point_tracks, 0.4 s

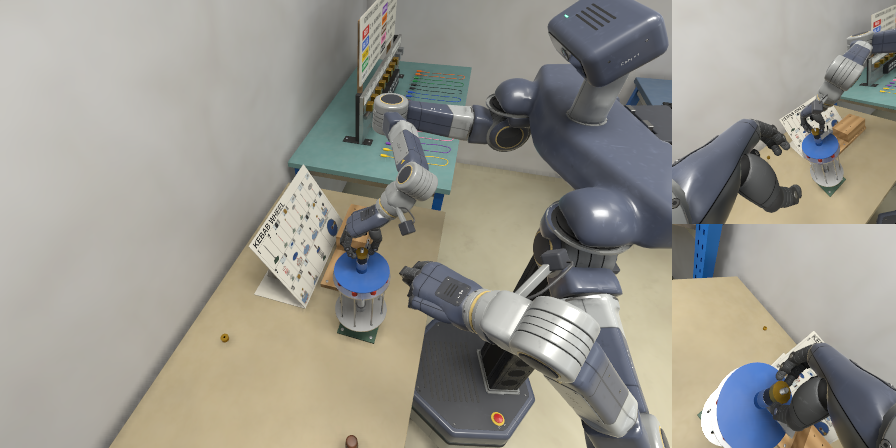R 65 70 896, 3 71 70, -100 1 4, 28, tips 12 24 124, 24 67 125, 6 67 126, -10 43 56, -22 42 51. L 164 116 606, 6 35 94, 77 58 -26, 50, tips 14 -14 124, 24 -79 126, 6 -80 125, -10 -40 66, -21 -39 60. Base. Camera 1753, -4 -71 -71
0: (361.5, 216.0, 0.812)
1: (370.3, 250.6, 0.895)
2: (351.1, 250.8, 0.897)
3: (0.012, 0.024, 0.124)
4: (0.024, 0.067, 0.125)
5: (0.006, 0.067, 0.126)
6: (-0.010, 0.043, 0.056)
7: (-0.022, 0.042, 0.051)
10: (448.9, 276.8, 0.494)
11: (449.4, 304.5, 0.597)
12: (414.5, 278.5, 0.616)
13: (0.014, -0.014, 0.124)
14: (0.024, -0.079, 0.126)
15: (0.006, -0.080, 0.125)
16: (-0.010, -0.040, 0.066)
17: (-0.021, -0.039, 0.060)
base: (0.000, 0.000, 0.000)

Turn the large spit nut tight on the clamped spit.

0: (361.4, 215.6, 0.814)
1: (368.8, 244.0, 0.912)
2: (352.9, 256.4, 0.885)
3: (0.015, 0.019, 0.124)
4: (0.024, 0.072, 0.125)
5: (0.006, 0.073, 0.126)
6: (-0.010, 0.042, 0.060)
7: (-0.022, 0.041, 0.054)
10: (448.9, 275.7, 0.495)
11: (449.3, 303.7, 0.598)
12: (414.6, 277.8, 0.616)
13: (0.015, -0.014, 0.124)
14: (0.024, -0.080, 0.125)
17: (-0.021, -0.039, 0.059)
